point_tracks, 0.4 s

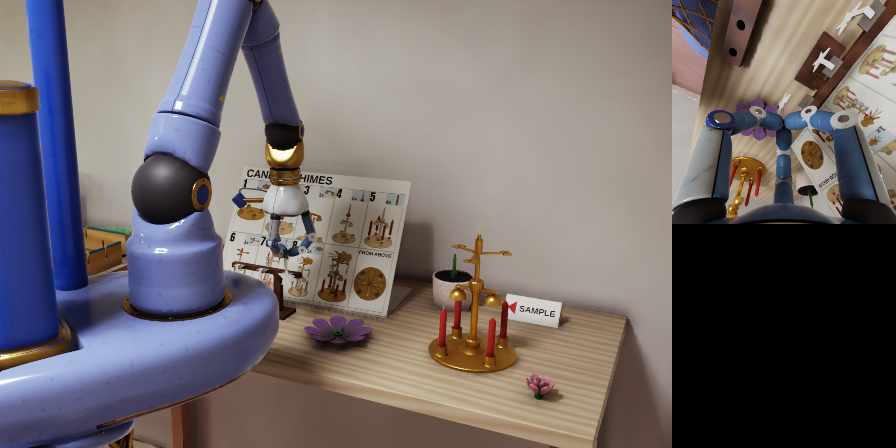R -100 64 1450, -1 96 27, 45 -24 86, 5, tips 0 -11 132, 9 5 133, -10 5 133. Base. Camera 598, 1 -96 -27
0: (284.4, 196.4, 1.418)
1: (281.9, 256.6, 1.439)
2: (288.2, 253.1, 1.461)
3: (0.000, -0.011, 0.132)
4: (0.009, 0.005, 0.133)
5: (-0.010, 0.005, 0.133)
base: (0.000, 0.000, 0.000)

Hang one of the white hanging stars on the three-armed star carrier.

0: (325.9, 186.2, 1.362)
1: (323.1, 248.7, 1.384)
2: (327.8, 246.0, 1.402)
3: (0.000, -0.008, 0.130)
4: (0.003, 0.002, 0.129)
5: (-0.003, 0.003, 0.129)
